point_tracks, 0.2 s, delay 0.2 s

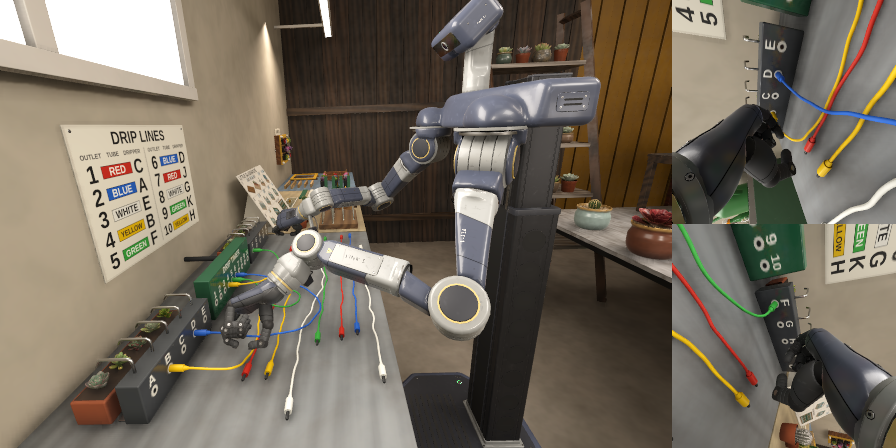R -185 42 1193, -13 55 83, -99 -3 -14, 9, tips 17 29 107, 18 64 108, 6 43 74, -10 40 66, -21 39 60. L -181 245 607, -10 91 -40, 99 4 -16, 9, tips 17 -30 107, 18 -64 108, 7 -43 74, -10 -40 66, -21 -39 60. Base. Camera 458, -4 -95 -30
0: (286.3, 216.2, 1.094)
1: (290.1, 234.2, 1.195)
2: (282.3, 234.1, 1.191)
3: (0.017, 0.029, 0.107)
4: (0.018, 0.064, 0.108)
5: (0.006, 0.043, 0.074)
6: (-0.010, 0.040, 0.066)
7: (-0.021, 0.039, 0.060)
10: (253.5, 288.1, 0.655)
11: (248.0, 350.7, 0.604)
12: (234.0, 349.2, 0.609)
13: (0.017, -0.030, 0.107)
14: (0.018, -0.064, 0.108)
15: (0.007, -0.043, 0.074)
16: (-0.010, -0.040, 0.066)
17: (-0.021, -0.039, 0.060)
base: (0.000, 0.000, 0.000)

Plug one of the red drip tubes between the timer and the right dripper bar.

0: (284.7, 225.5, 1.123)
1: (293.4, 241.3, 1.225)
2: (285.8, 241.6, 1.226)
4: (0.017, 0.065, 0.108)
6: (-0.010, 0.041, 0.066)
10: (250.5, 298.1, 0.660)
11: (251.2, 360.4, 0.611)
12: (236.7, 360.5, 0.613)
13: (0.018, -0.030, 0.107)
14: (0.017, -0.064, 0.108)
17: (-0.021, -0.039, 0.059)
